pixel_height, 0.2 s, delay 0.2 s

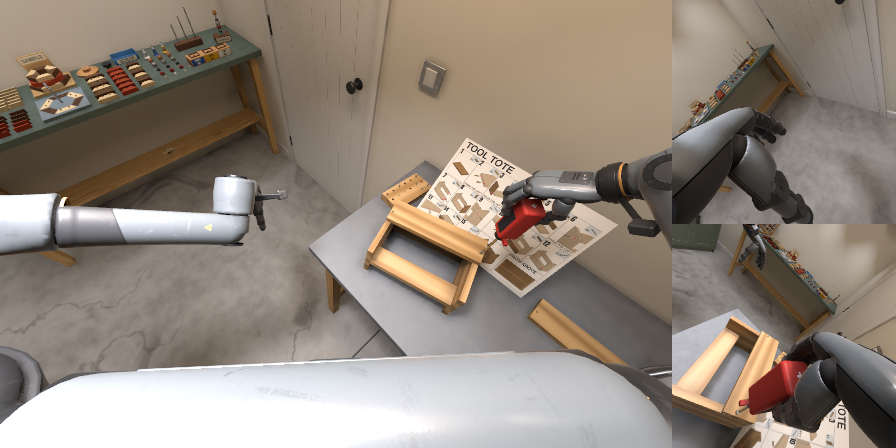R 396 446 305, 2 100 2, -75 0 66, 36, tips 10 21 122, 26 72 124, 6 73 124, -14 43 56. L -217 580 416, -1 100 0, 34 0 -94, 96, tips 17 11 122, 29 -104 124, 6 -104 125, -18 -104 121. Base. Head -2 58. Camera 782, 0 84 54, 100 0 0

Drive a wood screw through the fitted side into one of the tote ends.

R519218324499501500485t510541484i498476493m500479492r500500500 L258208201500500500500t500500500i500500500m500500500r500500500 B500500500
